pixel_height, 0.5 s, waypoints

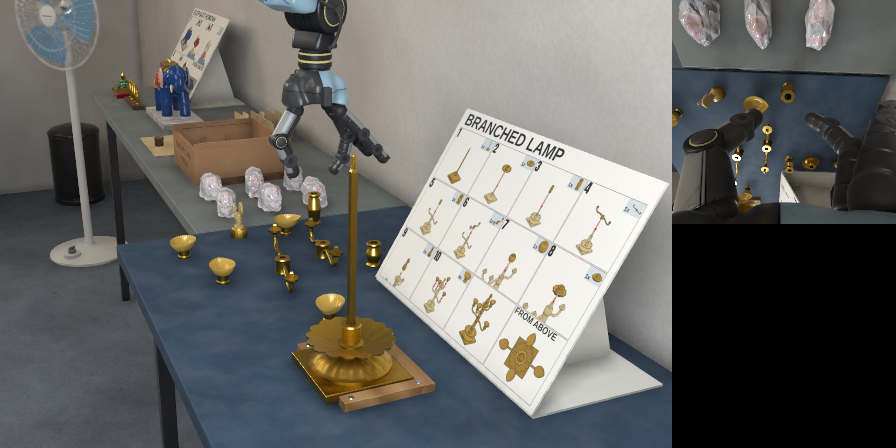R -37 402 1419, -1 100 0, 93 1 38, 57, tips 0 -41 176, 30 122 160, 0 39 178, -30 124 157. Base. Camera 522, 0 34 94, 100 -1 0

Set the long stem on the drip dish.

R314173096500501499501t500500500i500504496m500500500r500499500 B500500500
